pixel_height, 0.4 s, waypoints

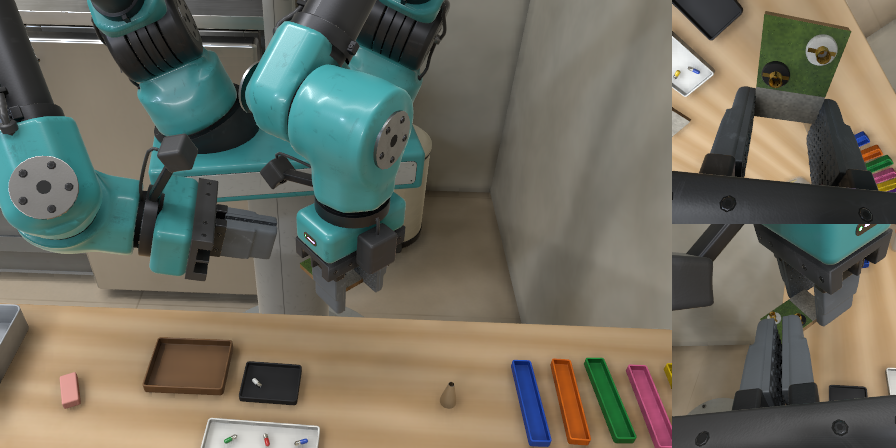R -72 418 479, 96 27 9, 9 1 -100, 4. L 18 461 456, 0 100 0, 79 0 61, 39. Camera 596, 1 64 77, 100 -1 0

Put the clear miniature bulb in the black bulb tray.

R243290134497509558496 L369314066500431500481
